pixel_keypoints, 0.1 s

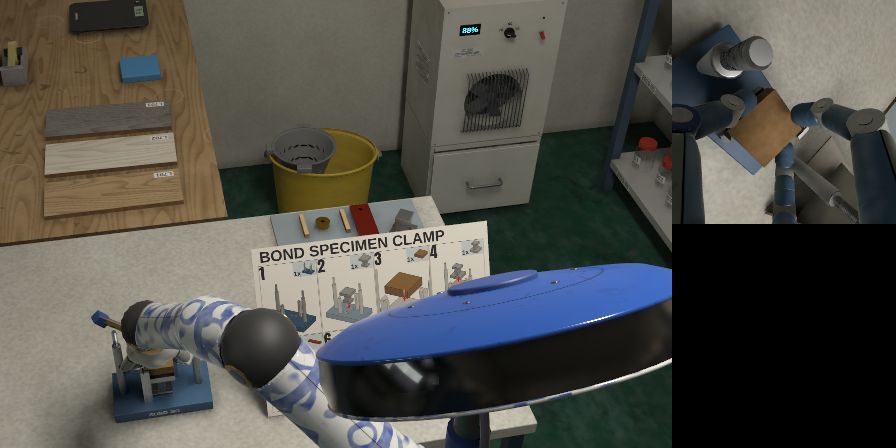R -311 216 1685, -12 26 96, 77 -59 25, 40, tips 0 -34 147, 13 8 141, -30 18 147. Base. Camera 1362, 2 -77 -64

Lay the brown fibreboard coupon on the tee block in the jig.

R316673502310701503332677500t500514496i499499500m513482493 B500500500
